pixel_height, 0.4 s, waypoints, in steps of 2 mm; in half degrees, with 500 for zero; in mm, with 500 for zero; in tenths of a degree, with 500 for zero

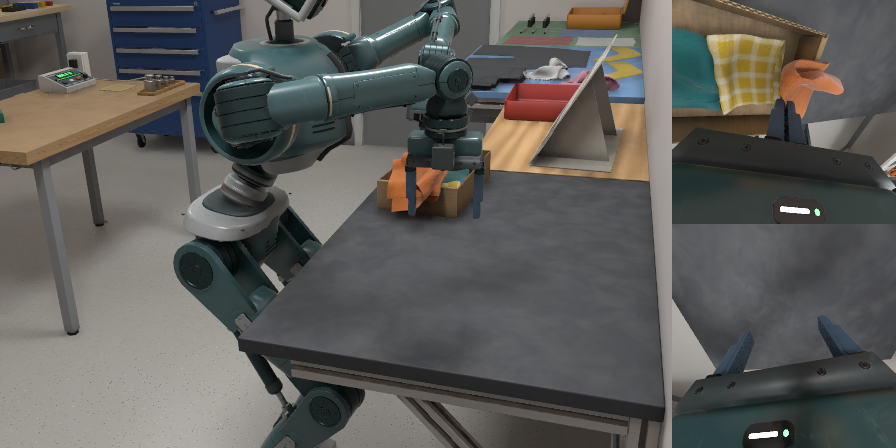R 156 427 1114, 0 100 0, 97 0 -22, 90. L 170 471 1537, -15 94 -31, -40 -35 -85, 3. Base. Camera 1358, -1 37 93, 100 4 0

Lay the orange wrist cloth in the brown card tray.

R443207466 L426162435491500504503 B500500500
